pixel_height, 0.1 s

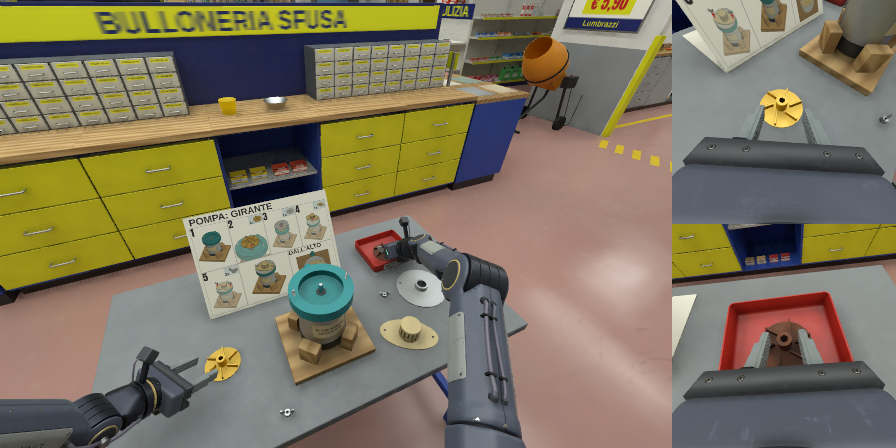R 182 704 804, -32 60 73, 92 1 40, 40. L -309 676 347, 40 59 71, 87 0 -49, 55. Camera 739, 0 60 80, 100 0 0

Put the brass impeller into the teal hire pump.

R385246035500500500500 L208364050
